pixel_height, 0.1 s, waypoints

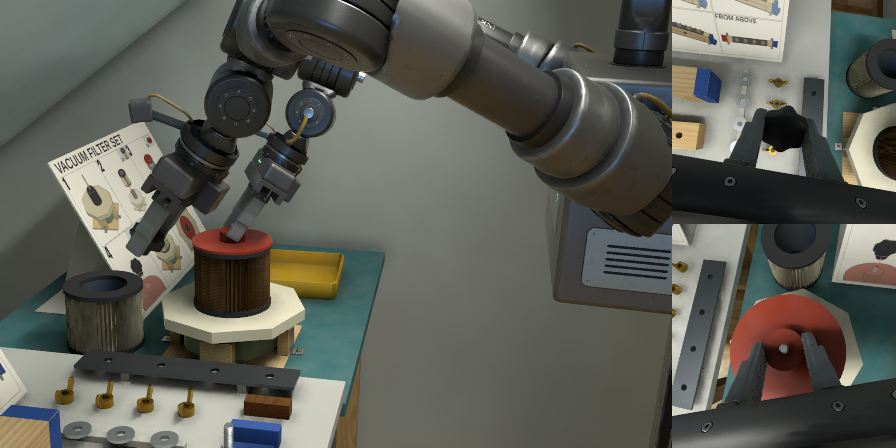R -141 377 1194, -54 84 -12, -23 -1 97, 37. L -212 310 924, -53 84 11, 26 4 97, 35. Base. Camera 575, 1 29 96, 100 -4 0

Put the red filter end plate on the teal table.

R234227198500500500463 L147238265500500498491 B500500500
